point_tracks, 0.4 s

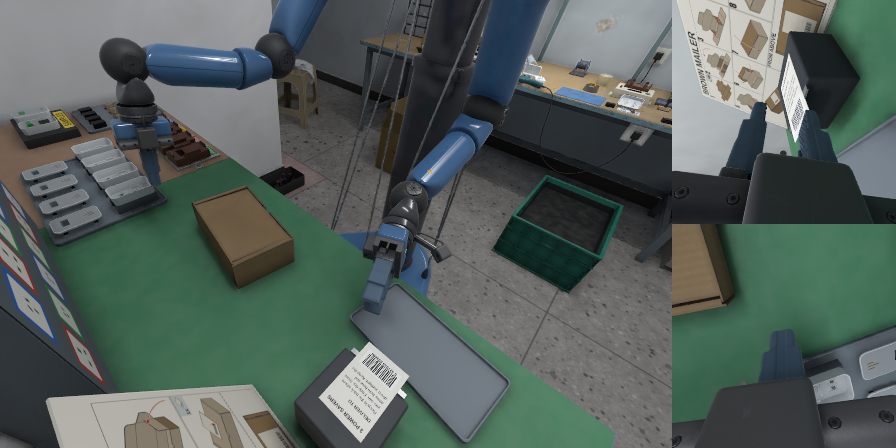R -394 -100 665, -8 86 51, -77 27 -57, 0. L 60 124 498, -38 77 -51, 12 59 80, 32. Base. Camera 542, 6 -74 -67
0: (139.2, 120.1, 0.604)
1: (158.0, 176.1, 0.671)
2: (147.7, 177.9, 0.660)
10: (392.9, 240.4, 0.560)
11: (372.3, 305.6, 0.519)
12: (371.6, 293.2, 0.477)
base: (0.000, 0.000, 0.000)

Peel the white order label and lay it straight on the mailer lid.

0: (139.1, 120.3, 0.604)
1: (157.9, 176.3, 0.671)
2: (147.6, 178.0, 0.660)
10: (392.6, 240.5, 0.560)
11: (372.0, 305.7, 0.519)
12: (371.3, 293.3, 0.477)
base: (-0.018, 0.013, 0.000)
